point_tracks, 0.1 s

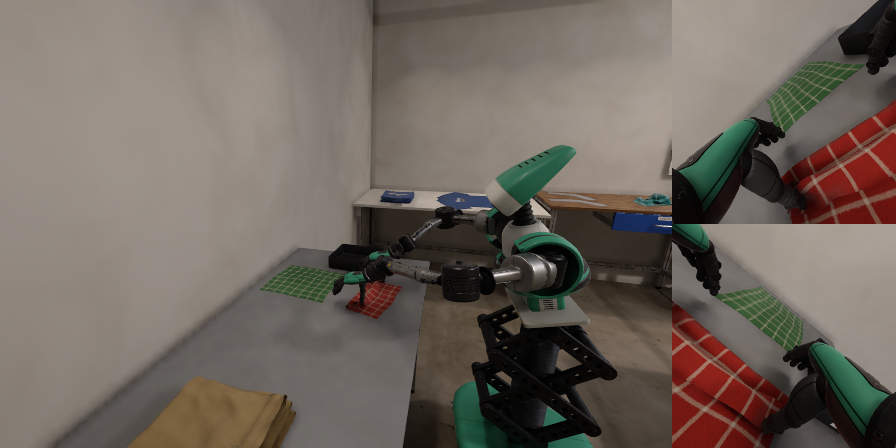R 158 229 1466, -21 91 35, -92 -31 25, 90, tips 15 -6 124, 21 99 125, 4 99 125, -13 100 122, -28 100 105. L 55 281 1293, -20 90 39, 85 35 -39, 90, tips 15 6 125, 21 -99 126, 4 -100 125, -13 -100 122, -28 -100 105. Base. Camera 681, -1 -96 -29
0: (377.7, 250.7, 1.424)
1: (382.7, 279.0, 1.452)
2: (359.1, 270.4, 1.479)
3: (0.015, -0.006, 0.124)
4: (0.021, 0.099, 0.125)
5: (0.004, 0.099, 0.125)
6: (-0.013, 0.100, 0.122)
7: (-0.028, 0.100, 0.105)
10: (355.8, 268.9, 1.247)
11: (361.4, 301.3, 1.271)
12: (337.0, 288.8, 1.315)
13: (0.015, 0.006, 0.125)
14: (0.021, -0.099, 0.126)
15: (0.004, -0.100, 0.125)
16: (-0.013, -0.100, 0.122)
17: (-0.028, -0.100, 0.105)
base: (0.000, 0.000, 0.000)

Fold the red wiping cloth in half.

0: (377.4, 251.4, 1.426)
1: (382.3, 279.7, 1.454)
2: (358.9, 271.1, 1.481)
7: (-0.027, 0.099, 0.105)
10: (355.7, 269.5, 1.247)
11: (361.3, 301.8, 1.272)
12: (337.0, 289.4, 1.315)
13: (0.015, 0.005, 0.125)
